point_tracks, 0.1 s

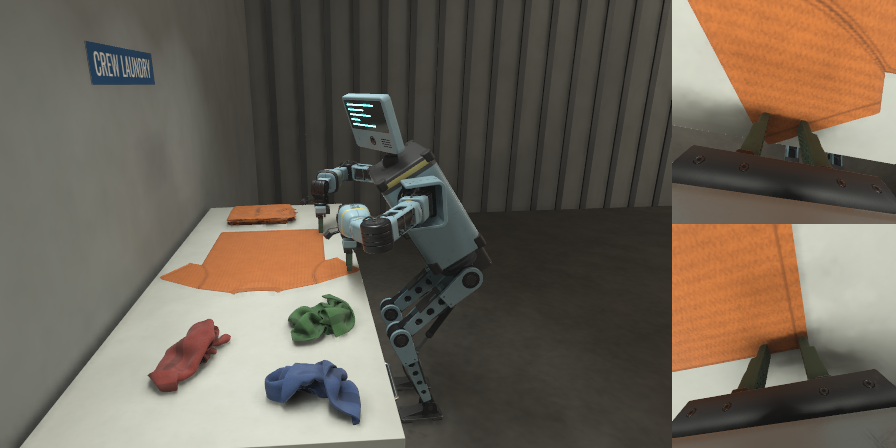R -74 23 2216, 1 96 29, -7 -29 95, 40. L 51 160 1761, 1 95 30, -5 -30 95, 40. Base. Camera 1489, -2 -96 -29
0: (319.3, 204.0, 2.181)
1: (320.1, 229.7, 2.187)
2: (319.6, 226.0, 2.245)
10: (347.9, 235.1, 1.725)
11: (347.5, 261.3, 1.790)
12: (348.7, 267.4, 1.732)
base: (0.000, 0.000, 0.000)

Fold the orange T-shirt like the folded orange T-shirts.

0: (319.3, 204.5, 2.182)
1: (320.1, 230.2, 2.188)
2: (319.6, 226.5, 2.246)
10: (348.0, 235.9, 1.726)
11: (347.6, 262.1, 1.791)
12: (348.8, 268.2, 1.733)
